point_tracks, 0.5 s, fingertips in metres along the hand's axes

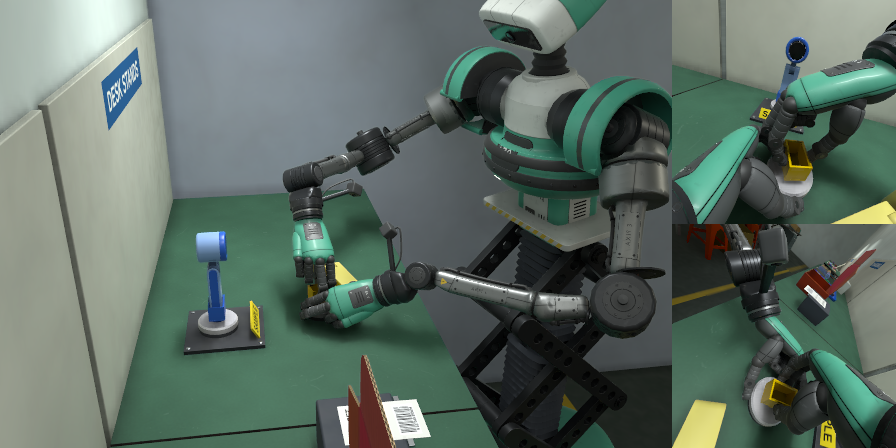R -27 127 1245, 0 91 41, 22 40 -89, 23, tips 11 28 124, 24 65 124, 7 67 124, -10 41 57, -22 40 52. L -25 162 1253, -46 32 83, 83 -17 53, 66, tips 14 -5 125, 23 -85 125, 7 -86 125, -10 -43 56, -22 -42 51. Base. Camera 666, -1 -92 -40
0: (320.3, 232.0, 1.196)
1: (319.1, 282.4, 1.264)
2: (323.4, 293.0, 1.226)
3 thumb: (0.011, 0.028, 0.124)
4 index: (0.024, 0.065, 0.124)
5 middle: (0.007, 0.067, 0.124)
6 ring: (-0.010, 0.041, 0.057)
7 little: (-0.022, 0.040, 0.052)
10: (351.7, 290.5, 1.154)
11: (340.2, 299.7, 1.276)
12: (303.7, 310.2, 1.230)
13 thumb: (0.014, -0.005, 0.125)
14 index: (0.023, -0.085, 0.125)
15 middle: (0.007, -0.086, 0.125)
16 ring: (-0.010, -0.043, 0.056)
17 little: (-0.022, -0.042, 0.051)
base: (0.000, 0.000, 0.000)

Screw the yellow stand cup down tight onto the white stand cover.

0: (320.0, 235.8, 1.199)
1: (323.1, 287.6, 1.260)
2: (318.3, 294.4, 1.236)
3 thumb: (0.023, 0.066, 0.105)
4 index: (0.021, 0.046, 0.118)
5 middle: (0.005, 0.048, 0.116)
6 ring: (-0.010, 0.043, 0.056)
7 little: (-0.022, 0.042, 0.051)
10: (351.3, 291.3, 1.155)
11: (337.1, 301.3, 1.273)
12: (306.8, 310.3, 1.235)
13 thumb: (0.017, -0.029, 0.123)
14 index: (0.022, -0.073, 0.124)
15 middle: (0.006, -0.073, 0.123)
17 little: (-0.021, -0.041, 0.051)
